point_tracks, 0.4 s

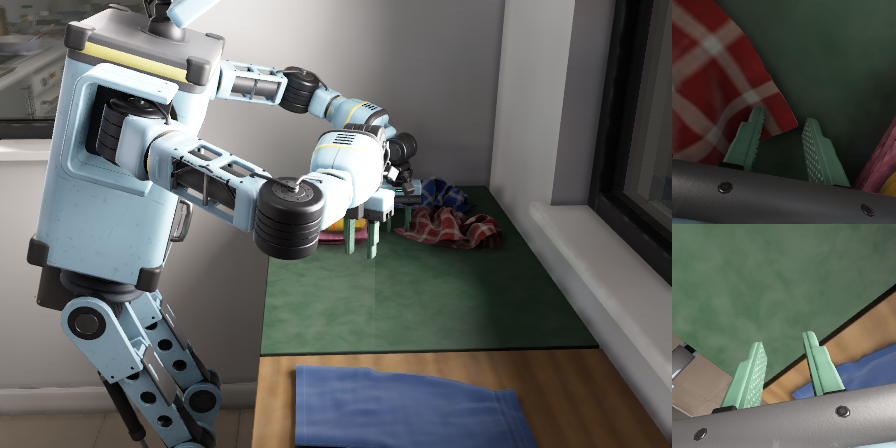R 47 48 1390, -1 93 38, 89 18 -42, 35. L 158 7 1880, 1 93 37, -100 0 3, 37. Base. Camera 1533, 0 -93 -38
0: (361.0, 188.6, 1.345)
1: (346.7, 245.3, 1.402)
2: (372.8, 251.0, 1.378)
10: (397.7, 181.4, 1.835)
11: (385.6, 225.6, 1.881)
12: (407.6, 225.7, 1.879)
base: (0.000, 0.000, 0.000)

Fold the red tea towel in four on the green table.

0: (361.4, 188.6, 1.345)
1: (347.0, 245.4, 1.402)
2: (373.1, 251.0, 1.379)
10: (397.2, 182.6, 1.836)
11: (385.8, 226.6, 1.882)
12: (406.2, 226.8, 1.881)
